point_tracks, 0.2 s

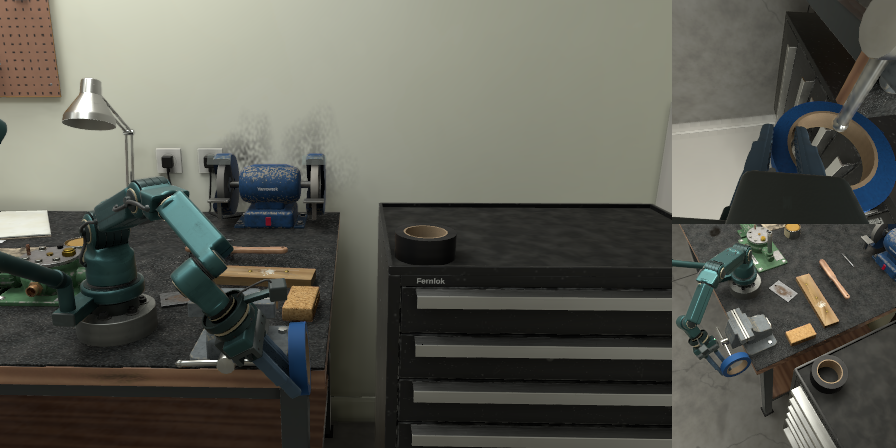R -65 237 875, 53 71 46, -2 -53 85, 20. Camera 511, 0 -96 -28
0: (243.3, 330.9, 0.820)
1: (291.1, 391.1, 0.857)
2: (292.2, 370.8, 0.892)

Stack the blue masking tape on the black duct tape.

0: (266.2, 296.9, 0.834)
1: (316.4, 351.4, 0.877)
2: (313.3, 344.3, 0.895)
